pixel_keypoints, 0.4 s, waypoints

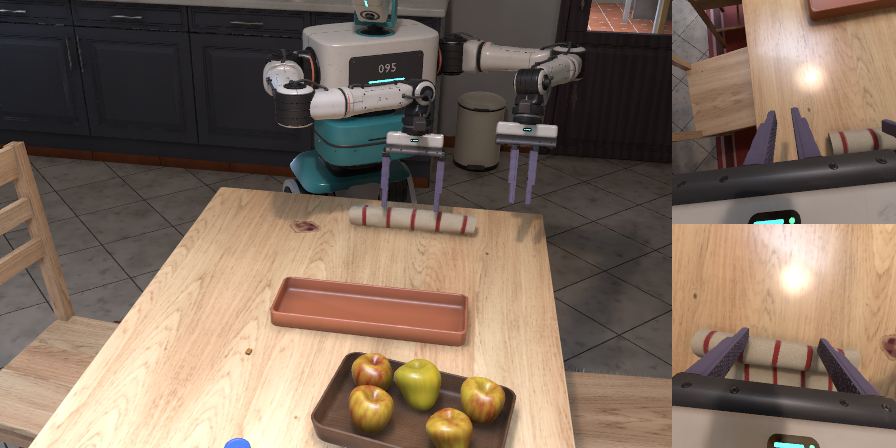R 175 -47 1757, -6 98 21, -98 -9 16, 110. L 409 -56 1660, -9 100 4, -98 -9 16, 24. Base. Camera 867, 1 -88 -47

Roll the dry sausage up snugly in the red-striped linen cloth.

R576407493599487482544480482 L686381500 B500500500
